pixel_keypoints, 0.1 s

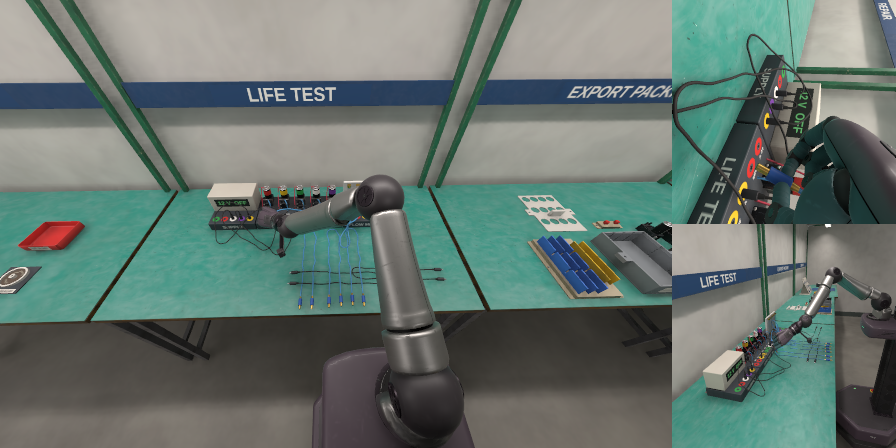R -255 -17 923, 3 -11 99, -99 -14 1, 0, tips 20 36 105, 19 57 107, 7 45 63, -10 43 56, -22 42 51. Base. Camera 785, 0 -67 -74

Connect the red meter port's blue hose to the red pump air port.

R421495556435483543430482543t501518489i504484489m500500500r500500499l500500500 B500500500
